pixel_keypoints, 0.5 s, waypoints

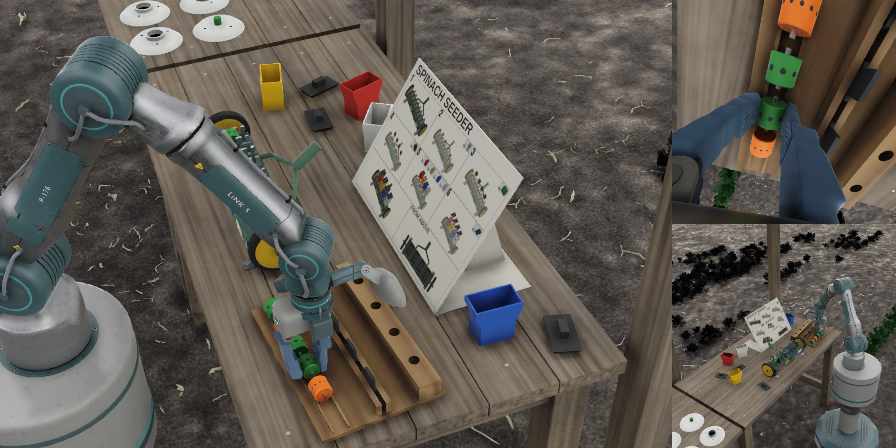R -32 228 1537, 5 76 65, 91 -30 29, 30. Base. Camera 1196, -5 -76 -64

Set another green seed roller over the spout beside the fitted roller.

R468556490458643490484630489 B500500500
